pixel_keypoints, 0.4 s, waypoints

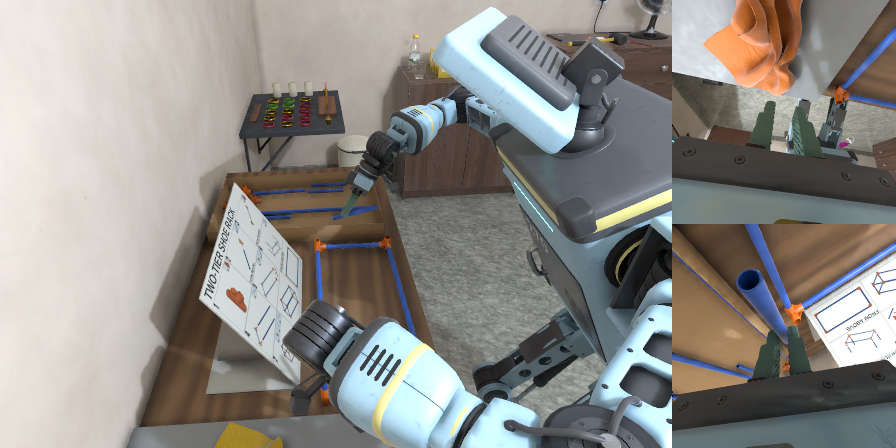R 27 -35 1225, -48 83 28, -11 26 -96, 11. L 87 287 647, 52 70 49, -4 -56 83, 22. Base. Camera 770, -3 -83 -55

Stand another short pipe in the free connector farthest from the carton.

R545455413531521399530522406 L517721500 B500500500
